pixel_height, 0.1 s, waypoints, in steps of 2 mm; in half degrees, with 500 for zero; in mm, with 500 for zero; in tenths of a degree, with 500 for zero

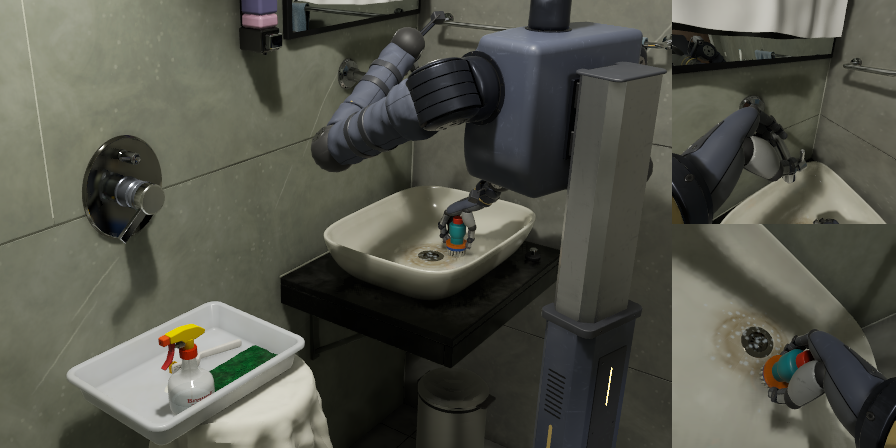R 318 847 1957, 0 100 0, -79 0 62, 50, tips 15 14 124, 20 80 125, 5 79 125, -13 73 122, -27 75 109. L 181 410 1956, 39 74 55, 59 26 -77, 20, tips 15 -23 124, 16 -72 126, 6 -43 74, -10 -40 66, -22 -39 59. Base. Camera 1622, 0 38 93, 100 0 0

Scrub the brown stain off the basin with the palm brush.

R447234387500500500485t501525496i499485497m501491498l500500500 L409075606500500500501t500500500i500500500m500500500r500500500l500500499 B500500501
